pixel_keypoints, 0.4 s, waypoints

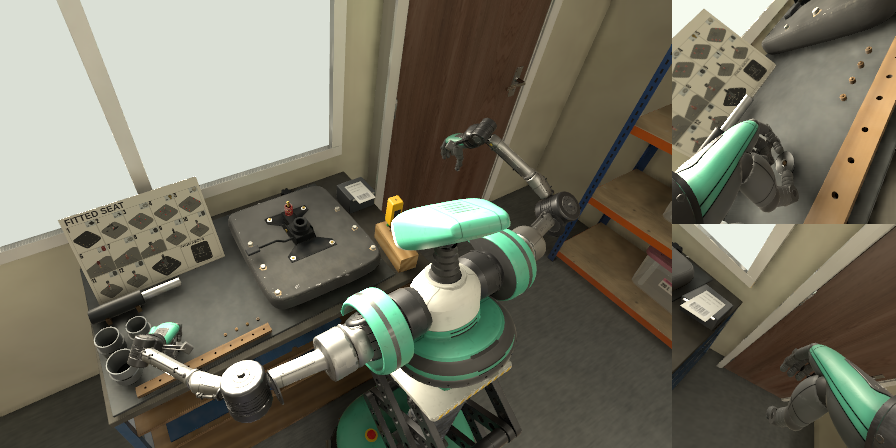R 406 -220 1454, 9 64 76, -40 -68 61, 55, tips 15 12 125, 21 82 126, 4 82 126, -13 83 122, -28 85 109. L -471 368 1230, -3 68 73, 3 73 -68, 15, tips 17 -25 107, 17 -67 108, 7 -44 69, -9 -40 61, -21 -40 55. Base. Camera 1914, 2 -71 -71

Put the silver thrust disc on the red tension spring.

R618365500621416498607395502t500500500i500500500m500500500r500500500l500500500 L334621479345658485346648477t500496498i501507497m500500497r500499497l500500498 B500500500
